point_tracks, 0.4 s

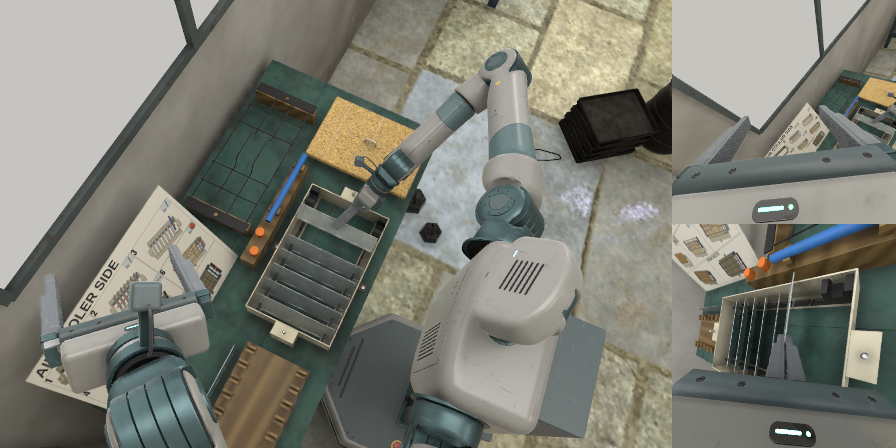R 5 0 1473, -62 60 51, 28 -43 86, 1. L -264 57 615, -48 -41 78, 88 -23 42, 128. Base. Camera 1460, 7 -36 -93
0: (363.8, 197.0, 1.412)
1: (335.8, 224.7, 1.464)
2: (337.9, 221.5, 1.482)
10: (132.8, 327.0, 0.522)
11: (177.7, 255.1, 0.647)
12: (47.2, 287.9, 0.584)
base: (0.000, 0.000, 0.000)

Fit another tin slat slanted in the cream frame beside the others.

0: (359.9, 207.3, 1.446)
1: (332.7, 233.9, 1.498)
2: (334.7, 230.9, 1.516)
10: (132.1, 326.9, 0.522)
11: (177.3, 254.9, 0.647)
12: (46.8, 287.8, 0.585)
